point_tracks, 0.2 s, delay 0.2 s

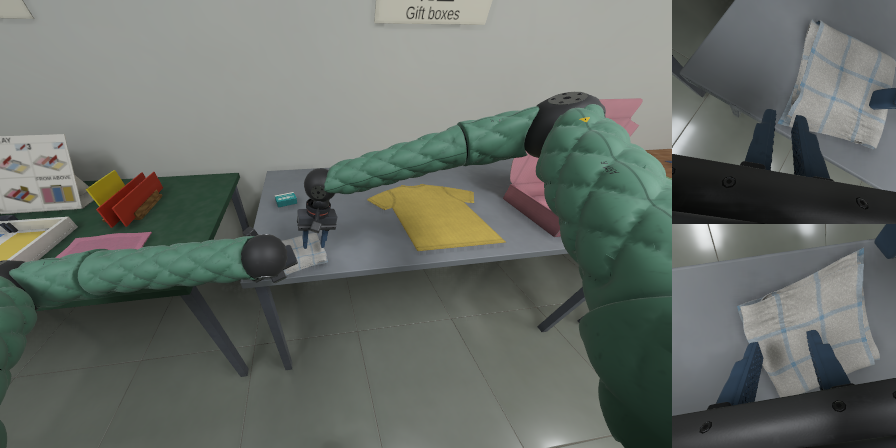R -70 63 715, -14 79 59, -96 2 -27, 45. L -166 125 641, -12 29 95, 89 -39 23, 18. Base. Camera 550, 0 -78 -62
0: (316.7, 211.8, 0.643)
1: (323.0, 242.2, 0.723)
2: (302.9, 243.2, 0.706)
10: (270.7, 261.2, 0.527)
11: (283.2, 263.7, 0.646)
12: (270.7, 269.4, 0.637)
base: (0.000, 0.000, 0.000)

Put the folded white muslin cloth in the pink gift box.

0: (314.1, 209.8, 0.645)
1: (320.9, 240.2, 0.725)
2: (300.9, 242.0, 0.705)
10: (267.3, 261.9, 0.522)
11: (281.9, 264.0, 0.641)
12: (268.4, 270.6, 0.632)
